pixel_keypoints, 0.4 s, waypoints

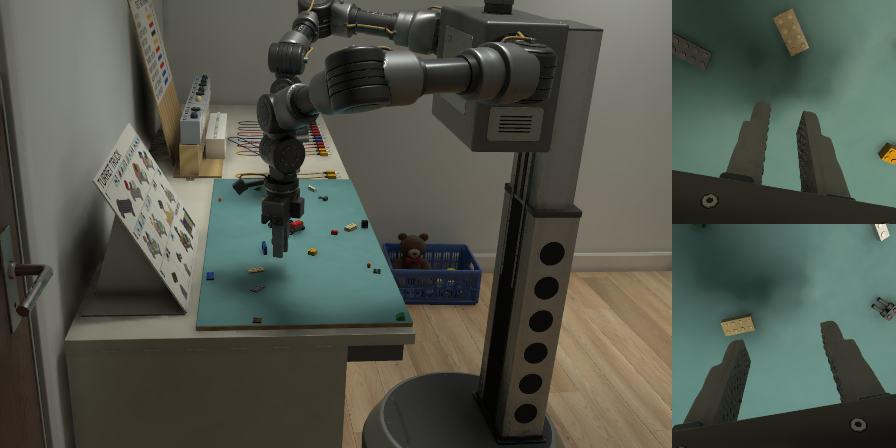R -133 -147 1921, -4 93 37, 94 -9 32, 53. L -115 51 1503, -4 93 37, 25 -35 91, 21. Base. Camera 668, 4 -93 -36

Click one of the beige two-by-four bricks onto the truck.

R431378498420445499440443497 L445454500 B500500500
